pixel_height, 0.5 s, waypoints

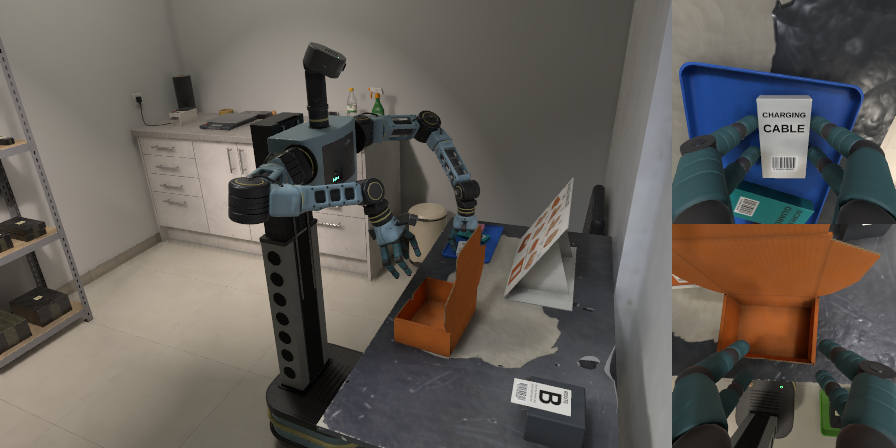R 143 629 1124, 43 90 -8, -42 12 -90, 69, tips 18 -43 131, 19 43 131, -19 43 131, -19 -43 131. L 412 835 1579, 0 100 0, -94 0 33, 50, tips 18 33 131, 19 -33 131, -19 -33 131, -19 33 131. Base. Camera 856, -3 41 91, 100 7 0

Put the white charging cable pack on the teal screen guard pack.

R406262227500500500500t500500500i500500500m500500500r500500499 L464243036500500500480t500489498i500516497m500516497r500484497 B500500500
